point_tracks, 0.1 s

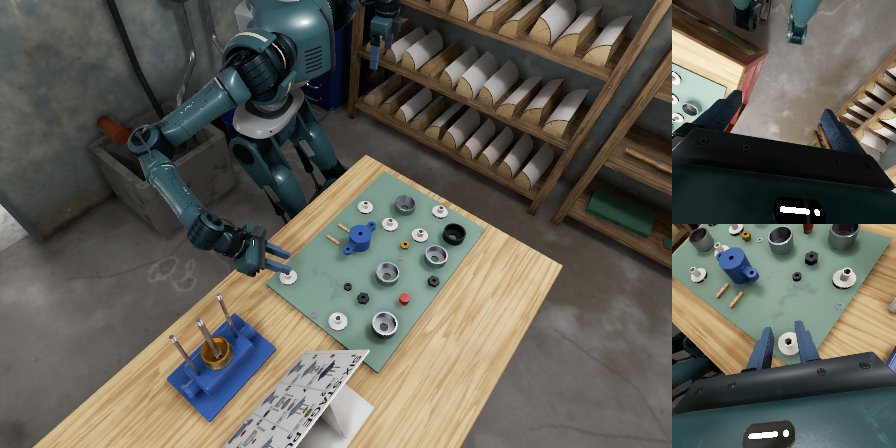R -122 91 997, 72 36 59, 11 79 -61, 30. L 132 -496 1220, -2 61 79, 41 -72 56, 110. Base. Camera 937, 2 -61 -79
0: (241.1, 244.8, 0.926)
1: (283.7, 252.4, 1.012)
2: (284.4, 270.1, 0.981)
10: (385.1, 12.1, 1.125)
11: (387.7, 42.9, 1.257)
12: (372.3, 64.7, 1.184)
base: (0.000, 0.000, 0.000)

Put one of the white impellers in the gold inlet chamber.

0: (242.5, 247.9, 0.937)
1: (284.6, 255.5, 1.023)
2: (285.2, 273.1, 0.993)
